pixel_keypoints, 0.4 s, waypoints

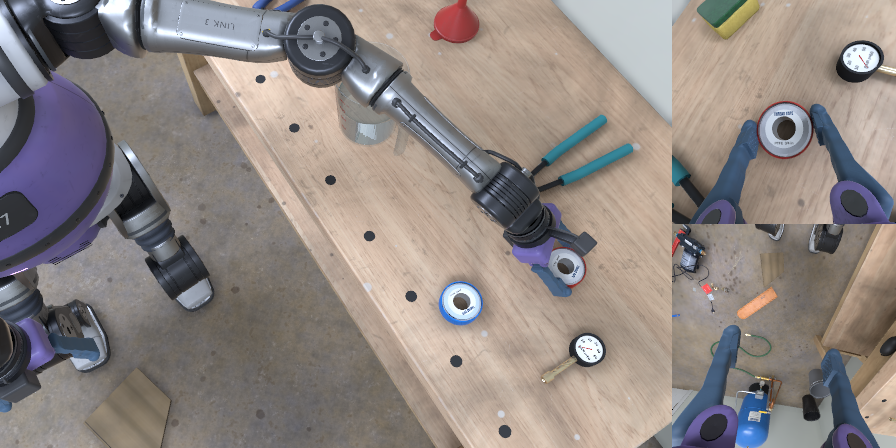R -355 183 789, 0 38 93, 85 -49 20, 100. L 357 66 1004, 61 50 61, -36 87 -35, 63. Camera 984, 0 -38 -93

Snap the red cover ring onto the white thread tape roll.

R164693501 L693506505720594506731532503
